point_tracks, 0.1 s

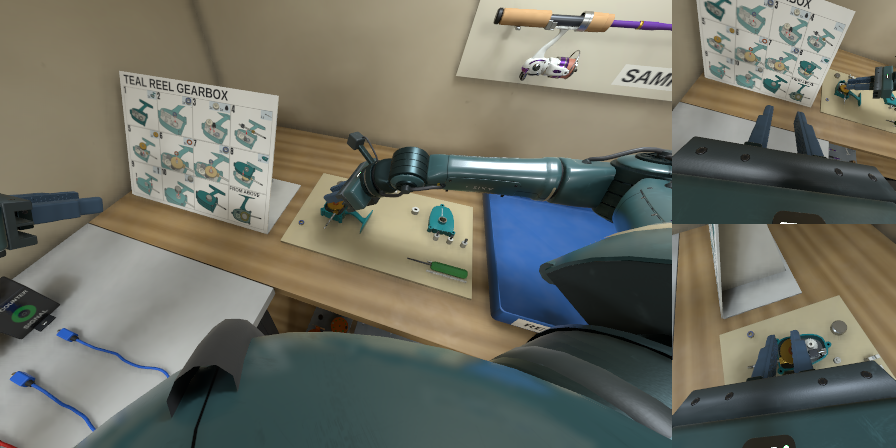R -7 -70 593, -63 11 77, 50 -71 51, 20. L -340 -28 335, 22 -22 95, 96 20 -18, 30. Base. Head -20 49. Camera 475, 0 -66 -75
0: (369.8, 181.1, 0.501)
1: (327.7, 198.7, 0.583)
2: (336.2, 187.8, 0.603)
10: (-86.4, 220.7, 0.221)
11: (92.3, 205.4, 0.331)
12: (62.3, 198.4, 0.340)
base: (0.000, 0.000, 0.000)
head: (-0.354, 0.848)

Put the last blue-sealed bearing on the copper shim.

0: (347.4, 170.7, 0.480)
1: (320.9, 206.5, 0.570)
2: (326.5, 191.6, 0.592)
10: (-86.4, 220.8, 0.221)
11: (92.2, 205.5, 0.331)
12: (62.2, 198.5, 0.340)
